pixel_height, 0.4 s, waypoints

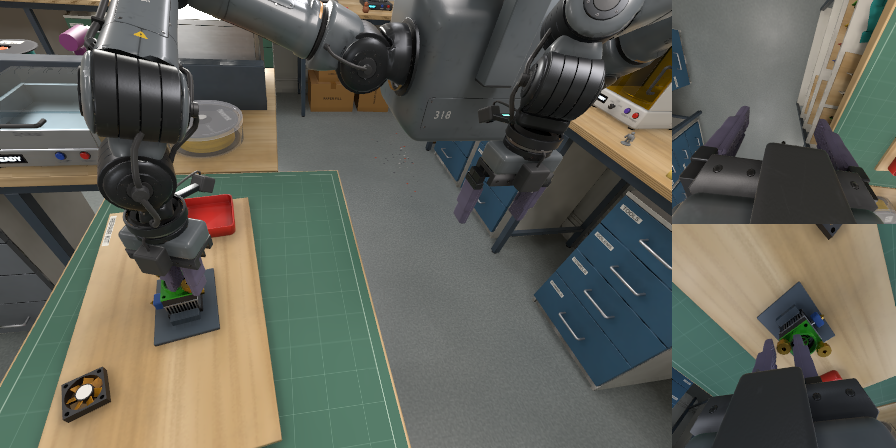R -201 423 286, 0 100 0, -99 0 15, 27. L 286 339 396, 0 100 0, -99 0 -15, 94. Base. Camera 520, 5 70 71, 100 -7 0

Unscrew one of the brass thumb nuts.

R186281098500500500473 L489210181 B500500500
